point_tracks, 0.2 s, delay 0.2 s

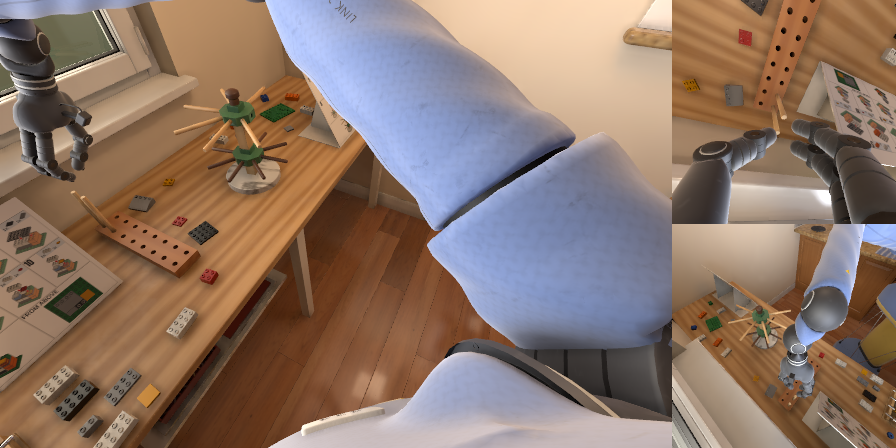R -617 -132 681, -26 71 65, -16 63 -76, 18, tips 0 -21 177, 15 19 178, -15 19 178. Base. Camera 687, 0 -65 -76
0: (48.7, 116.7, 0.602)
1: (75.1, 162.0, 0.695)
2: (61.2, 170.0, 0.666)
3: (0.000, -0.021, 0.177)
4: (0.015, 0.019, 0.178)
5: (-0.015, 0.019, 0.178)
base: (0.000, 0.000, 0.000)

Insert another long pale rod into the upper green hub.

0: (54.9, 132.7, 0.639)
1: (75.2, 176.8, 0.723)
2: (60.2, 183.3, 0.692)
